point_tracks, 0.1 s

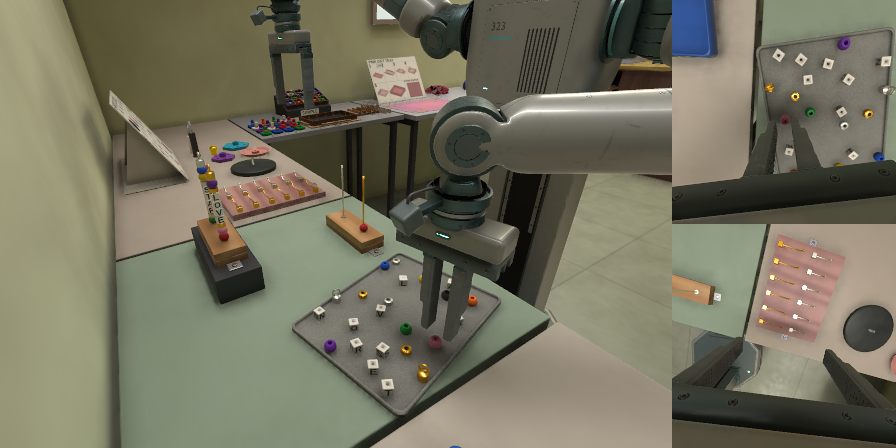R -111 -328 922, 4 88 47, -62 -35 70, 128. L 143 137 475, 4 88 48, -71 -31 63, 23. Base. Camera 400, -4 -88 -47
0: (288.8, 51.0, 0.865)
1: (309.2, 103.9, 0.870)
2: (279.5, 98.4, 0.974)
10: (449.1, 249.5, 0.417)
11: (425.2, 315.1, 0.488)
12: (453.0, 330.4, 0.461)
base: (0.000, 0.000, 0.000)

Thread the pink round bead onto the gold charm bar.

0: (288.8, 51.1, 0.865)
1: (309.2, 103.9, 0.870)
2: (279.5, 98.4, 0.974)
10: (447.5, 253.1, 0.421)
11: (424.0, 317.8, 0.492)
12: (451.6, 333.0, 0.465)
